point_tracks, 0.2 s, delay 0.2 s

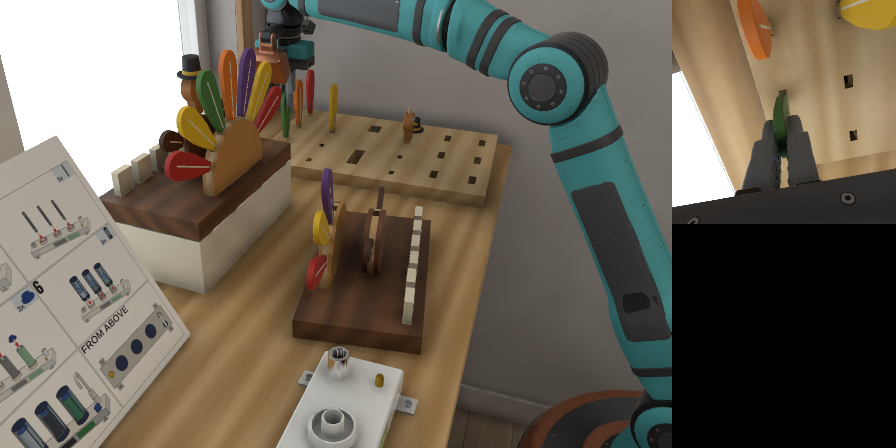R -105 -260 1281, -3 86 51, 95 18 -24, 7. Base. Camera 554, 3 -86 -51
0: (283.8, 40.0, 1.219)
1: (278.5, 97.3, 1.284)
2: (290.8, 99.0, 1.277)
base: (0.000, 0.000, 0.000)

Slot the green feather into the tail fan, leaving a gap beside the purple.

0: (283.7, 33.1, 1.212)
1: (280.0, 91.3, 1.276)
2: (289.1, 92.5, 1.271)
